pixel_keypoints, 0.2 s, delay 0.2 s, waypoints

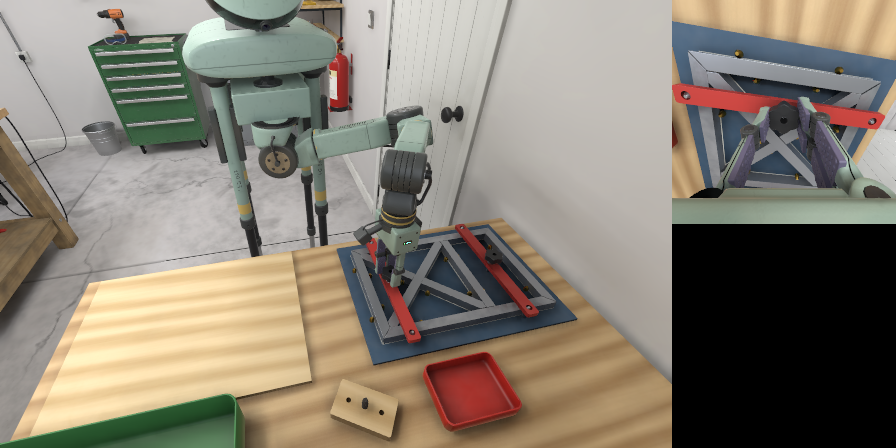R 118 103 689, 2 78 63, -35 -58 73, 33. Base. Camera 1428, -2 -78 -63

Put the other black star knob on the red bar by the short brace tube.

R559507499548581506557561493 B500500500
